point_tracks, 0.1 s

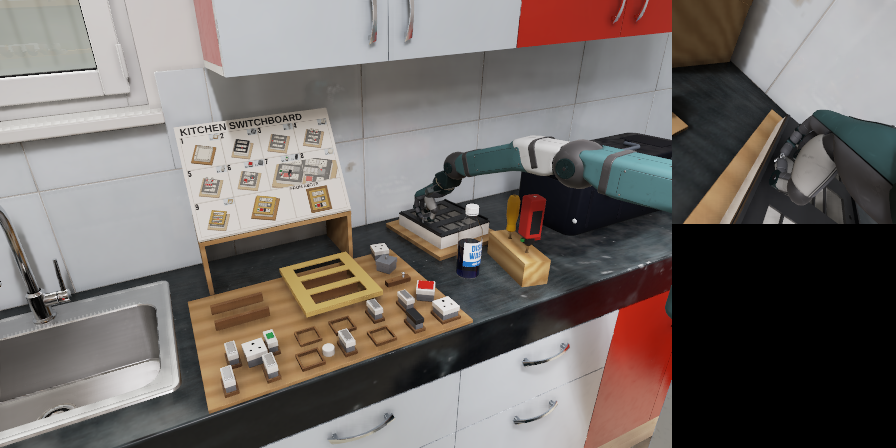R 276 -10 1381, 2 91 41, -43 -36 83, 0, tips 17 34 106, 19 55 108, 6 44 70. Base. Camera 652, -6 -91 -42
0: (425.4, 183.5, 1.331)
1: (424.8, 220.9, 1.372)
2: (421.0, 218.6, 1.389)
3: (0.017, 0.034, 0.106)
4: (0.019, 0.055, 0.108)
5: (0.006, 0.044, 0.070)
base: (0.000, 0.000, 0.000)

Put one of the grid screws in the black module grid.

0: (425.4, 183.4, 1.331)
1: (425.1, 221.0, 1.371)
2: (420.6, 218.4, 1.390)
3: (0.017, 0.031, 0.106)
4: (0.018, 0.059, 0.108)
